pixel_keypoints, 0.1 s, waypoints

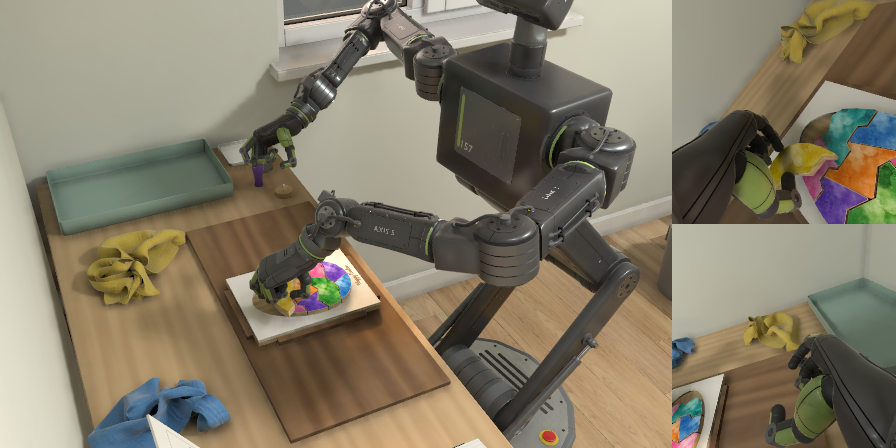R -147 -117 1567, -2 96 -29, -100 -1 2, 31, tips 16 15 107, 16 78 107, 6 44 74, -10 40 66, -21 39 59. L -100 141 1329, 0 81 58, 100 -2 2, 17, tips 17 -24 107, 17 -68 108, 6 -45 66, -10 -42 59, -21 -40 54. Base. Camera 953, 0 -81 -58

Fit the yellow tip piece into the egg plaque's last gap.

R434343500443418500422418500t500500500i500500500m500500499r500500499l499501499 L429529516438604517427608513t500497499i501504499m500501501r499500501l500500500 B500500500
